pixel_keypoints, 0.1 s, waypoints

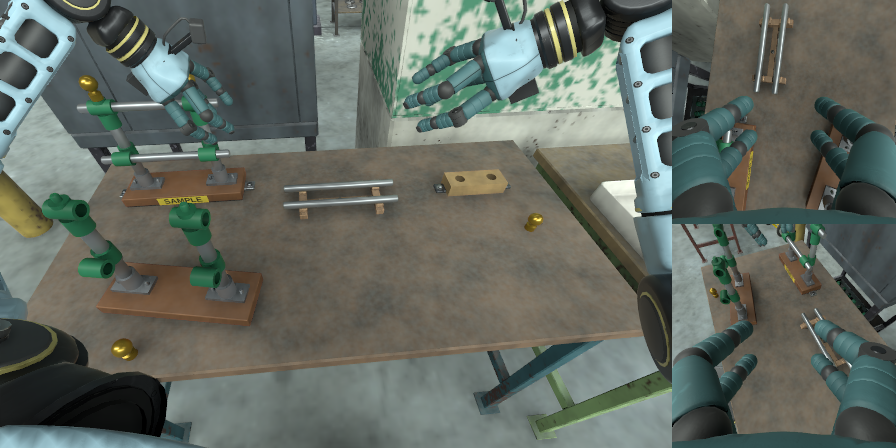R 120 -169 429, -77 21 61, 30 -72 63, 55, tips 19 -35 131, 19 36 131, -19 35 131, -19 -35 131. L -198 -179 531, 46 39 79, 21 82 -53, 54, tips 18 35 131, 19 -35 131, -19 -35 131, -19 35 131. Base. Camera 609, 0 -66 -75

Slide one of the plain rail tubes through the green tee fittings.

R685241499582332503589296496t500500500i500500500m500501501r500500500 L316255499382361502382321497t500500500i500500500m500500500r500500500 B515473496
